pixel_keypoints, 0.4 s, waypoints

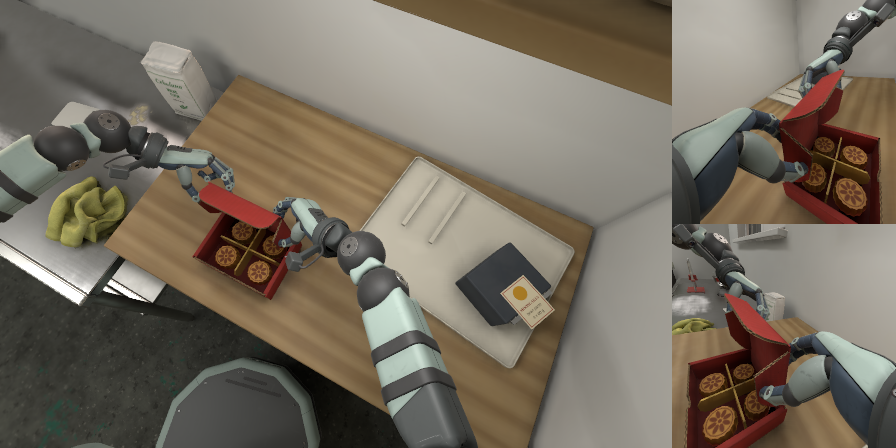R -102 6 646, -65 31 69, -16 -95 27, 40, tips 12 11 105, 19 64 105, 5 64 105, -8 34 55. L -231 -56 668, 36 79 50, -89 45 -7, 39, tips 12 -12 105, 20 -63 105, 6 -63 105, -8 -34 55. Base. Camera 1522, -2 -35 -94

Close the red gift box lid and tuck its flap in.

R480471498443517506441488495t501510499i500495499m500496499r500500497 L345376496374465499390453496t502489498i500505499m500505499r500500497 B500500500
